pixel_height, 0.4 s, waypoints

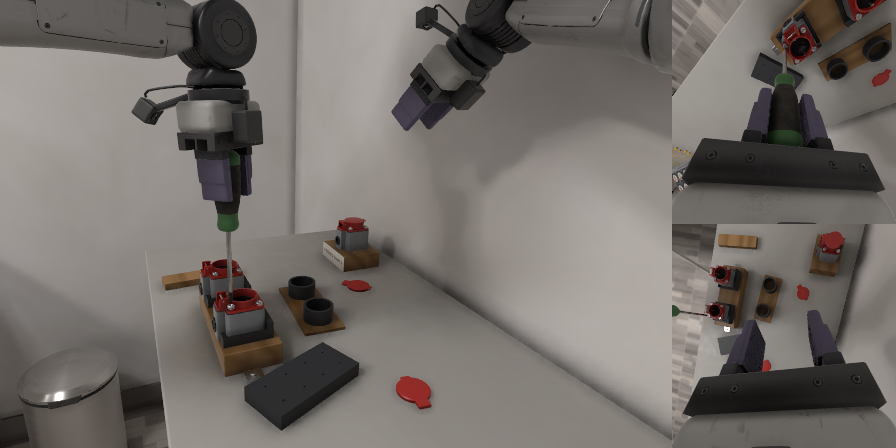R 121 27 643, -48 74 47, 70 0 72, 50. L -130 118 509, 6 100 -3, 40 0 92, 29. Base. Camera 372, 1 30 95, 100 -4 0

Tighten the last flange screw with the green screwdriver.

R416114346500500499500 L228186255500449500471 B500500500
